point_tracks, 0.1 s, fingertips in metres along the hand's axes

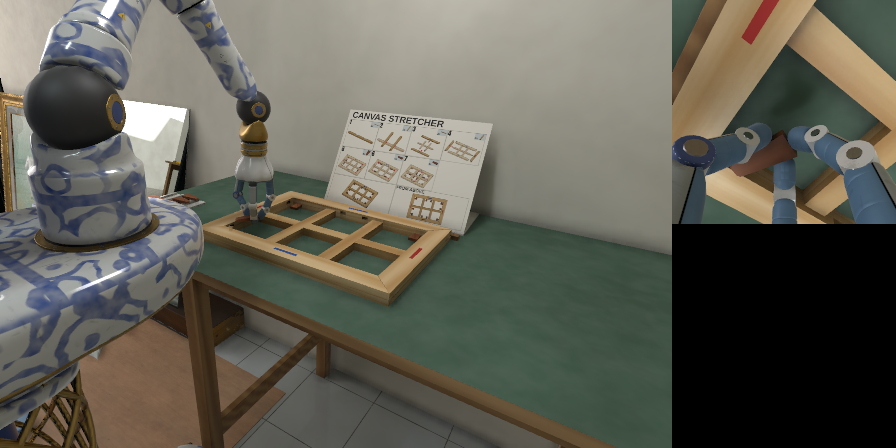R -197 -24 973, -7 92 39, 90 22 -36, 18, tips 0 -20 147, 11 6 148, -16 10 148. Base. Camera 404, 3 -92 -38
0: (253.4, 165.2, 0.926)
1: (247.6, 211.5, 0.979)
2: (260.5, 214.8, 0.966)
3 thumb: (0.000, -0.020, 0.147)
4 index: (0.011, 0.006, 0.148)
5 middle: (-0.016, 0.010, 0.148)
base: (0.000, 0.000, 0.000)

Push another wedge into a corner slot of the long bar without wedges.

0: (254.8, 174.8, 0.932)
1: (251.5, 220.9, 0.984)
2: (259.2, 223.0, 0.975)
3 thumb: (0.000, -0.019, 0.147)
4 index: (0.009, 0.005, 0.146)
5 middle: (-0.014, 0.008, 0.147)
